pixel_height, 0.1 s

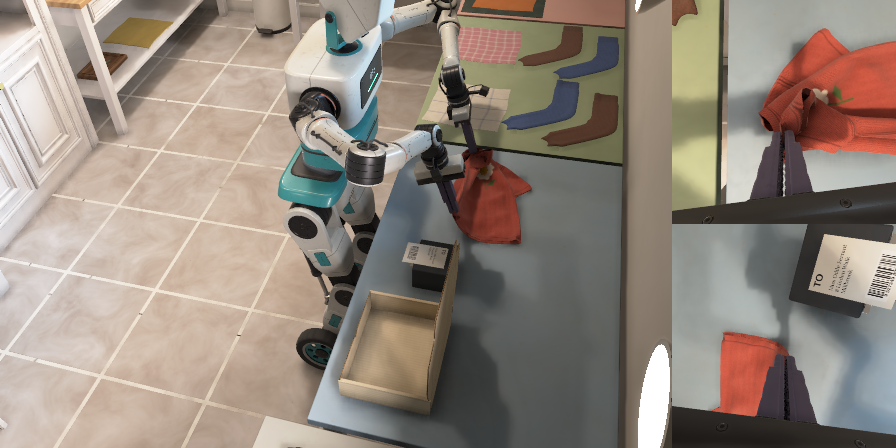R 240 1316 1410, 30 95 -4, -94 30 18, 2. L 349 1381 1760, 28 95 -15, -19 -10 -98, 4. Base. Camera 1452, -5 69 72, 100 7 0

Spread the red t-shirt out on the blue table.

R443212112501501504498 L463151047503502503496 B500500500
